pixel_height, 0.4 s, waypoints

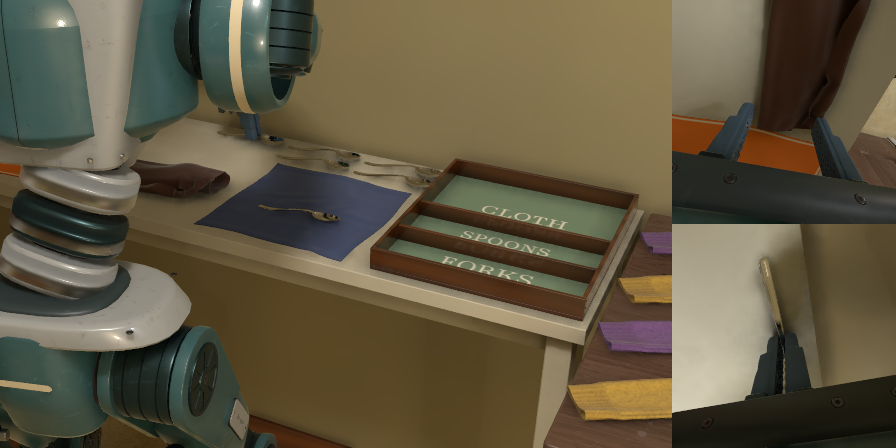R -142 699 1687, 12 97 23, 41 -26 87, 5. L -367 652 1558, 0 100 -1, -38 -1 -92, 60. Base. Camera 719, 0 46 89, 100 -1 0

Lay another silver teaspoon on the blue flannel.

R249116050500500500501 L110132067 B500500500
